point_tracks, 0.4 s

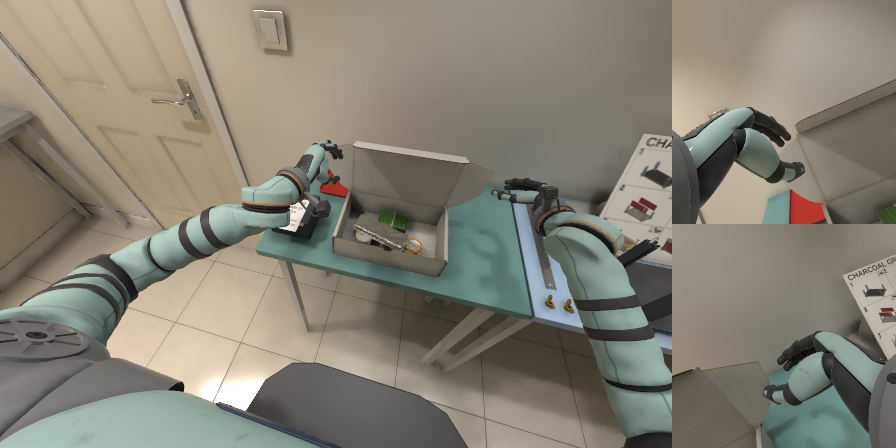R 370 -77 579, -50 -30 81, 82 -45 34, 33, tips 13 17 105, 18 62 105, 4 63 105. L 2 -121 559, 55 1 83, -6 100 2, 34, tips 12 -16 104, 18 -62 105, 3 -63 105. Base. Head 16 49. Camera 615, -1 -63 -78
0: (569.6, 200.5, 0.482)
1: (495.4, 192.9, 0.570)
2: (510.0, 183.1, 0.589)
3: (0.013, 0.017, 0.105)
4: (0.018, 0.062, 0.105)
5: (0.004, 0.063, 0.105)
10: (297.9, 152.5, 0.459)
11: (335.0, 178.7, 0.560)
12: (336.4, 153.1, 0.559)
13: (0.012, -0.016, 0.104)
14: (0.018, -0.062, 0.105)
15: (0.003, -0.063, 0.105)
base: (0.000, 0.000, 0.000)
head: (0.281, 0.854)

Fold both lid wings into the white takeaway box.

0: (569.5, 200.5, 0.482)
1: (495.4, 192.9, 0.570)
2: (510.0, 183.2, 0.589)
3: (0.013, 0.016, 0.105)
4: (0.018, 0.063, 0.106)
10: (280.7, 150.8, 0.500)
11: (325.1, 175.1, 0.588)
12: (322.1, 152.4, 0.596)
13: (0.013, -0.016, 0.104)
head: (0.281, 0.853)
